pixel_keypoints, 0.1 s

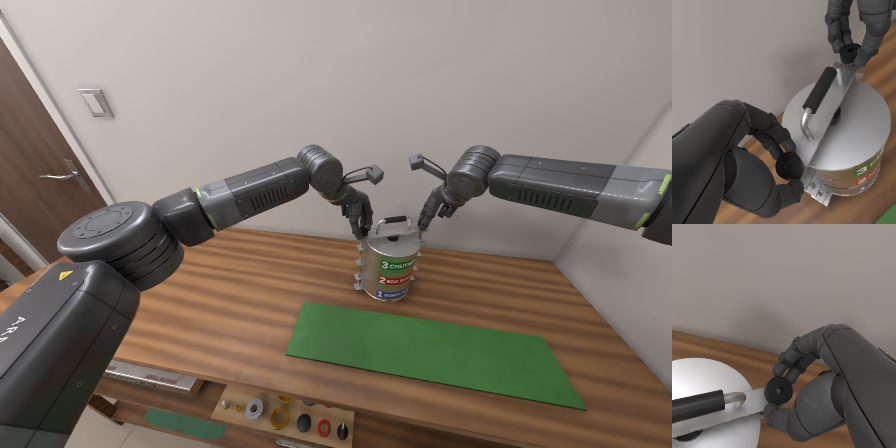R 240 -5 610, -22 76 62, 43 -49 76, 28, tips 15 25 124, 24 68 125, 6 69 124, -10 42 58, -22 41 53. L 67 16 578, 21 88 43, -44 48 -76, 28, tips 15 -25 124, 24 -68 125, 6 -68 125, -10 -43 56, -22 -41 52. Base. Head -1 29. Camera 551, 0 -84 -55

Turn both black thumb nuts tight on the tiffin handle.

R609436515589504491585487508t500499500i500500500m500500500r500499502l501500501 L516444483526517489525499507t501501500i500500500m500500500r500500502l501500500 B500500500
